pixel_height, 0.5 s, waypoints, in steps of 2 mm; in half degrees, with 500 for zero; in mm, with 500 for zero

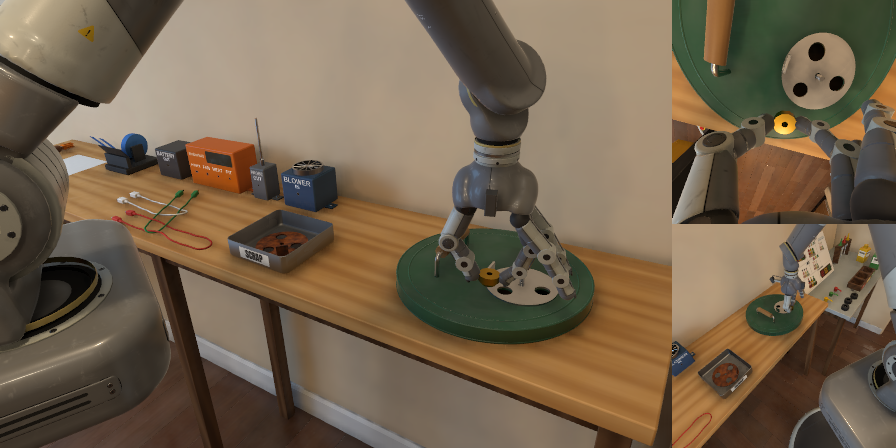R 198 415 648, 0 100 0, 94 0 -34, 25, tips 0 -24 175, 30 105 172, 0 24 178, -30 107 170. Camera 1379, -3 44 90, 100 8 0

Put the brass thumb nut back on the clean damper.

R503262482500413500485t500513496i500490504m500480492r500490505
